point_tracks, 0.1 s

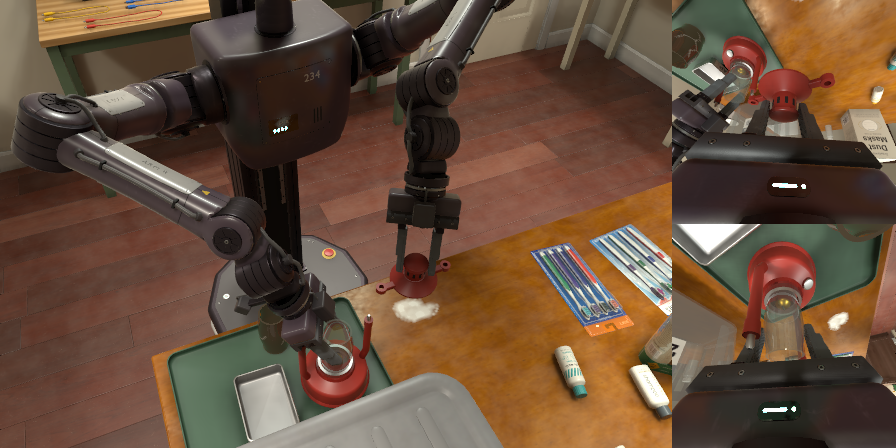R -3 196 903, 49 62 61, 5 -72 69, 57. L 130 67 876, -7 96 29, 99 10 -9, 40. Base. Camera 915, 1 -69 -72
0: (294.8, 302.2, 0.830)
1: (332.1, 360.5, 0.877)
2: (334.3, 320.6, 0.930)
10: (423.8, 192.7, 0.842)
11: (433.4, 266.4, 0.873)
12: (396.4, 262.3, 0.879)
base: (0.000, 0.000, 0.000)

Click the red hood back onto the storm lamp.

0: (295.0, 302.8, 0.831)
1: (331.6, 366.9, 0.871)
2: (334.5, 316.0, 0.938)
10: (423.8, 192.8, 0.841)
11: (429.5, 266.1, 0.874)
12: (400.5, 262.8, 0.878)
